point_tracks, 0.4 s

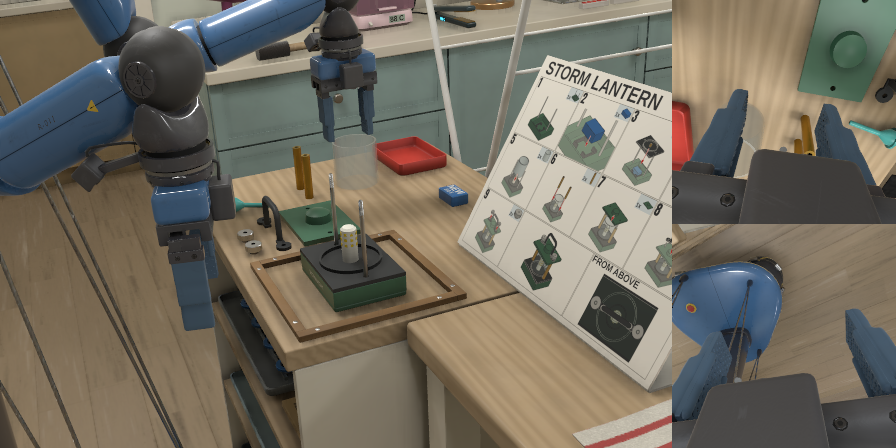R -135 67 817, 9 91 40, 10 39 -92, 94. L 20 -154 1333, 8 91 41, -93 21 -29, 56. Base. Camera 539, -8 -91 -40
0: (180.2, 177.2, 0.769)
1: (202.5, 264.7, 0.869)
2: (196.9, 317.9, 0.764)
10: (341.2, 55.3, 1.285)
11: (325.1, 132.6, 1.322)
12: (368.6, 124.2, 1.344)
base: (0.000, 0.000, 0.000)

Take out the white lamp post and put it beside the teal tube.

0: (180.1, 177.1, 0.769)
1: (202.4, 264.6, 0.869)
2: (196.8, 317.7, 0.765)
10: (336.1, 57.9, 1.186)
11: (324.3, 140.3, 1.227)
12: (360.1, 133.4, 1.243)
